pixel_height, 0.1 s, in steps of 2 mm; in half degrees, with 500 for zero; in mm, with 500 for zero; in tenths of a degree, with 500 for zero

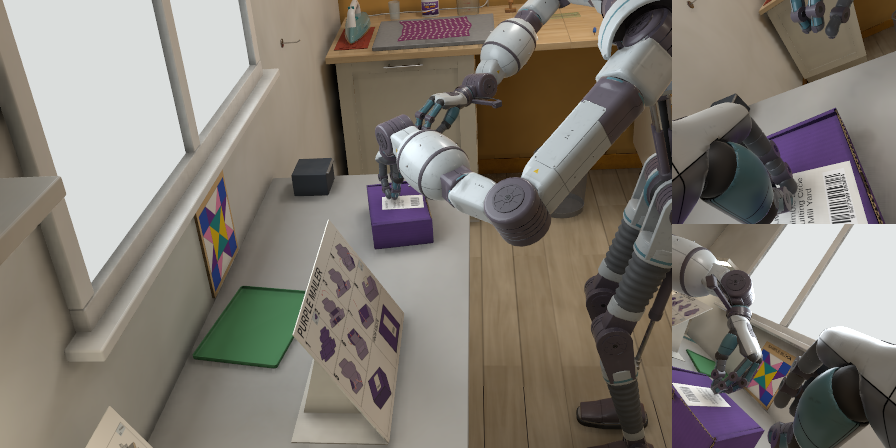R 165 944 2194, -57 70 -43, -55 -71 -43, 18, tips 22 39 153, 30 77 154, 6 78 154. L 47 1015 1989, -1 100 1, 28 1 -96, 0, tips 19 -52 152, 29 -63 154, 6 -62 154. Base. Camera 1941, -6 48 87, 99 11 0

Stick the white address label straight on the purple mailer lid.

R427135497500500500501t500500500i500501500m500500500 L400189464500500499500t503487496i499509496m500503499 B500500500
